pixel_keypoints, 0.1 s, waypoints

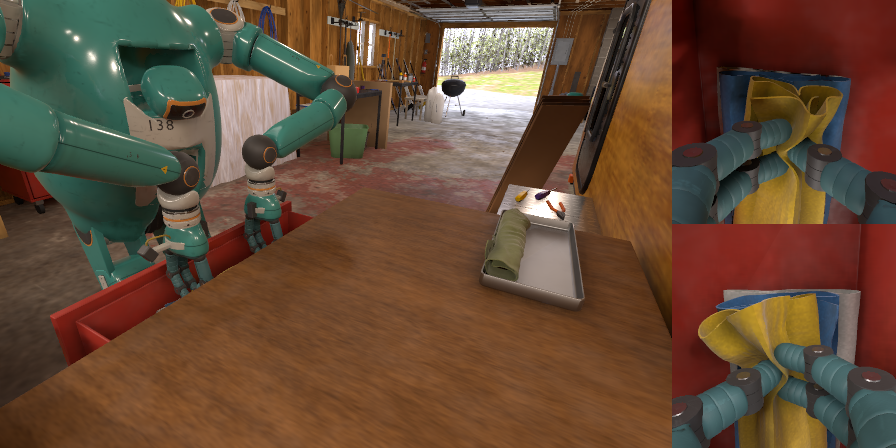R -272 130 686, -5 91 41, -87 -24 43, 0, tips 0 -10 144, 12 2 145, -12 2 144. L -166 64 846, -3 91 41, 87 23 -44, 0, tips 0 10 144, 12 -3 145, -12 -4 144. Base. Camera 1138, 3 -91 -41

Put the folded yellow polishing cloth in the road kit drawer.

R350523503362609503356604503t500524486i500480488m500484491 L426473504t500475486i500519489m500518491 B500500500
